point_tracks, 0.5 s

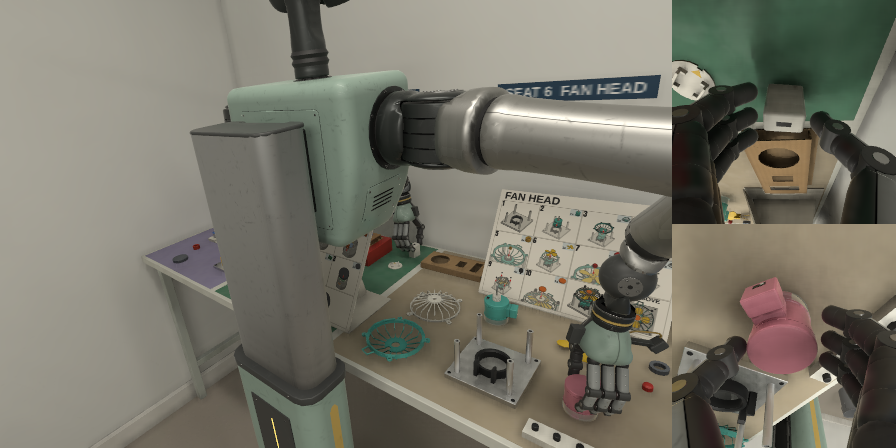R 453 299 739, -5 92 39, -10 38 -92, 65, tips 0 -42 145, 23 40 147, 0 40 147, -23 39 147. L 267 68 1397, 27 95 18, 75 -32 58, 45, tips 0 32 145, 23 -31 147, 0 -31 147, -23 -31 147. Base. Camera 655, -12 -92 -37
0: (603.9, 333.6, 0.693)
1: (573.2, 370.3, 0.778)
2: (594.7, 405.6, 0.700)
3: (0.000, -0.042, 0.145)
4: (0.023, 0.040, 0.147)
5: (0.000, 0.040, 0.147)
6: (-0.023, 0.039, 0.147)
10: (404.2, 209.6, 1.376)
11: (418.5, 239.6, 1.416)
12: (406.2, 246.2, 1.378)
13: (0.000, 0.032, 0.145)
14: (0.023, -0.031, 0.147)
15: (0.000, -0.031, 0.147)
16: (-0.023, -0.031, 0.147)
base: (0.000, 0.000, 0.000)

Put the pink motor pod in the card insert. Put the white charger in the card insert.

0: (603.9, 333.5, 0.692)
1: (575.9, 374.8, 0.767)
2: (591.3, 400.1, 0.711)
3: (0.000, -0.035, 0.145)
4: (0.023, 0.033, 0.147)
5: (0.000, 0.033, 0.147)
6: (-0.023, 0.033, 0.147)
10: (404.2, 209.6, 1.376)
11: (417.2, 240.2, 1.412)
12: (407.5, 245.4, 1.382)
13: (0.000, 0.026, 0.145)
14: (0.023, -0.025, 0.147)
15: (0.000, -0.025, 0.147)
16: (-0.023, -0.025, 0.146)
